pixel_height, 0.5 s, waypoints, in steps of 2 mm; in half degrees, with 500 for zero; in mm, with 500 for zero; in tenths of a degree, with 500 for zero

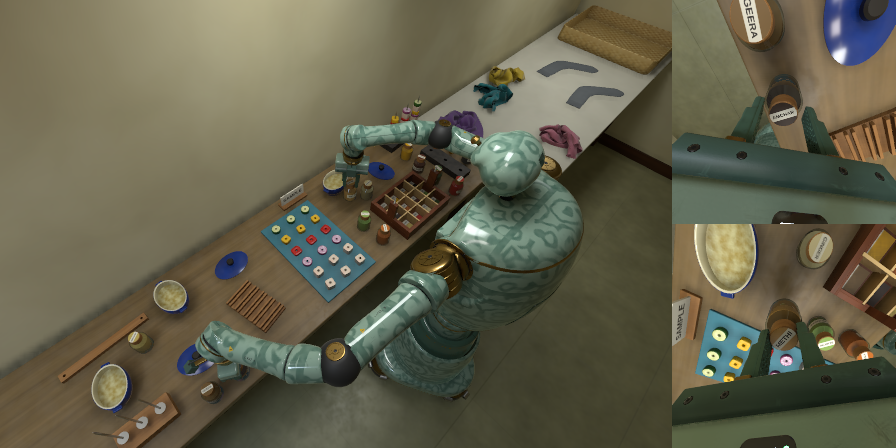R 75 942 849, 0 100 0, 99 0 -11, 32. L -251 1020 240, 1 100 -1, -23 2 97, 48. Base. Camera 1958, 2 82 58, 100 -2 0

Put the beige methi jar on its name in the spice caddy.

R376167533500508500490 L236364469
